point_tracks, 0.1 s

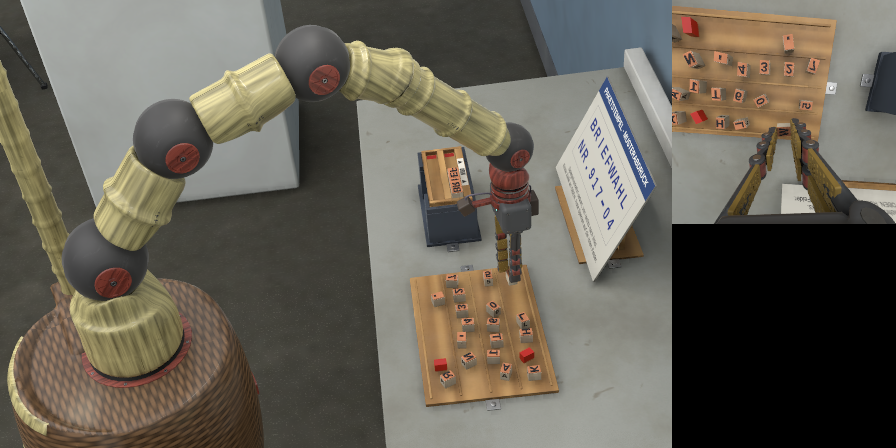R 327 80 1884, 13 76 64, -15 -63 77, 21. Camera 1385, -13 -75 -64
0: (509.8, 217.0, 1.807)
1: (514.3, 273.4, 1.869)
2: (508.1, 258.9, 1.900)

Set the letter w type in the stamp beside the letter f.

0: (502.8, 191.2, 1.805)
1: (507.8, 246.8, 1.870)
2: (501.1, 236.0, 1.895)
